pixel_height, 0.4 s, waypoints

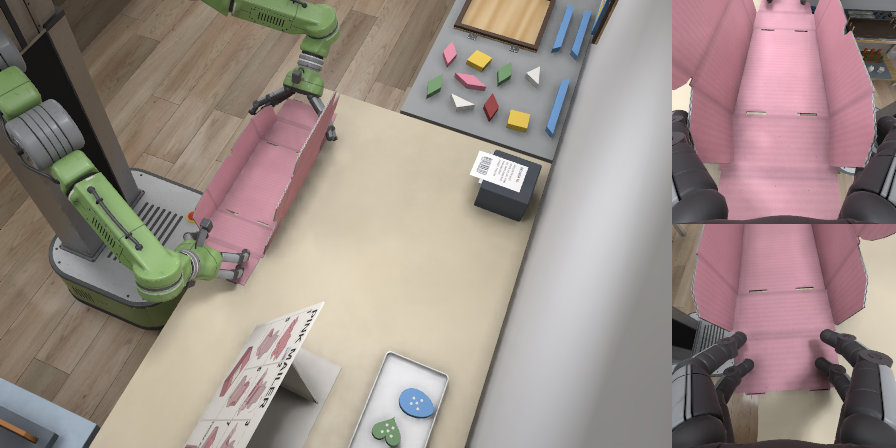R -215 1150 648, 27 75 61, 91 0 -41, 82, tips 18 -49 146, 18 49 147, -18 46 146, -18 -46 147. L -81 1144 983, -28 67 -69, -93 0 37, 126, tips 18 100 127, 18 -101 129, -18 -102 129, -18 97 134. Base. Camera 1179, 2 85 53, 100 -2 0

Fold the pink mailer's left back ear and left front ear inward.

R220253015501500500501t500500500i500500500m500507501r500494501 L290130035500500500500t500501499i498501501m500500500r503499501 B500500500
